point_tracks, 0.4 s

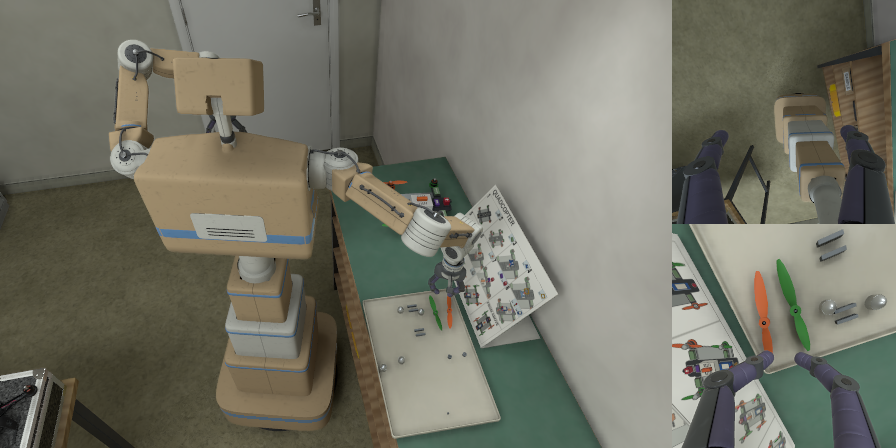R 343 216 1442, 1 66 75, -97 -18 17, 23, tips 0 -20 146, 0 20 147. L -383 -301 1617, 1 66 75, 100 5 -6, 126, tips 0 75 146, 0 -74 147. Base. Camera 1293, -1 -66 -75
0: (449.7, 269.1, 1.352)
1: (449.8, 292.5, 1.439)
2: (436.0, 289.7, 1.446)
3: (0.000, -0.020, 0.146)
4: (0.000, 0.020, 0.147)
10: (220.6, 110.0, 1.527)
11: (247.6, 139.3, 1.612)
12: (207.3, 137.7, 1.621)
13: (0.000, 0.075, 0.146)
14: (0.000, -0.074, 0.147)
base: (0.000, 0.000, 0.000)

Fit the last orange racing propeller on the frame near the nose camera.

0: (457.4, 282.9, 1.336)
1: (456.9, 306.6, 1.420)
2: (443.2, 302.1, 1.431)
10: (220.7, 110.0, 1.527)
11: (247.6, 139.3, 1.613)
12: (207.3, 137.7, 1.622)
